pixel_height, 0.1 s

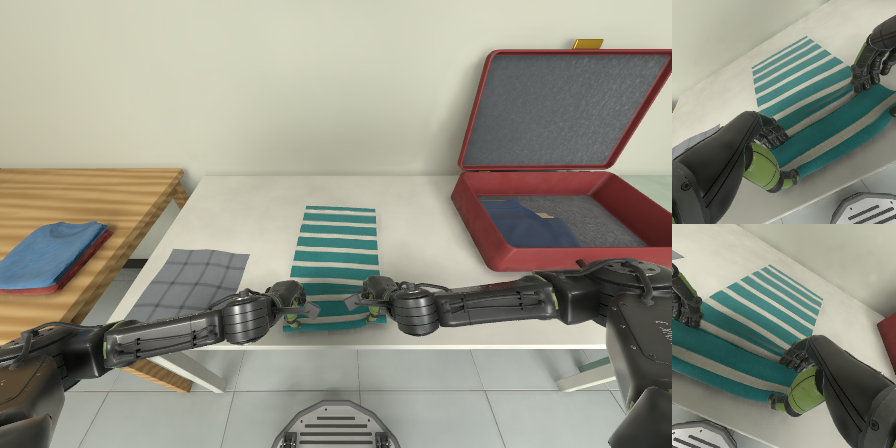R 80 580 271, -20 98 -4, 1 4 100, 48, tips 15 16 124, 21 78 125, 4 78 126, -13 79 121, -28 81 109. L -91 579 257, 20 98 -4, -1 -4 -100, 47, tips 15 -16 124, 21 -78 125, 4 -78 126, -12 -79 122, -28 -81 109. Base. Head 0 46. Camera 624, 0 72 70, 100 0 0

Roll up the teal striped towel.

R367307043503500500508t500495500i500504500m500504500r500504500l501504500 L298312044503500500508t500505500i500495500m500496500r500496500l501496500 E500499
